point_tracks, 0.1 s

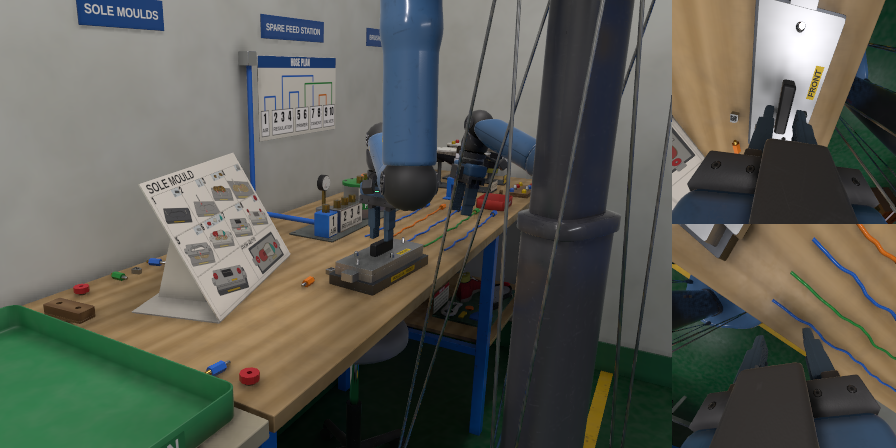R 335 -42 1512, -15 96 23, -27 -26 93, 50. L 108 23 1334, 1 96 28, 81 16 -56, 28. Base. Camera 477, 1 -96 -27
0: (469.6, 163.0, 1.485)
1: (466.6, 210.5, 1.480)
2: (454.2, 204.2, 1.545)
10: (381.3, 183.0, 1.300)
11: (389.4, 234.7, 1.320)
12: (372.0, 231.3, 1.347)
base: (0.000, 0.000, 0.000)

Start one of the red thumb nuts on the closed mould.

0: (464.6, 163.2, 1.480)
1: (458.4, 210.4, 1.474)
2: (446.9, 204.1, 1.539)
10: (378.0, 179.4, 1.287)
11: (387.6, 230.9, 1.312)
12: (370.0, 227.6, 1.339)
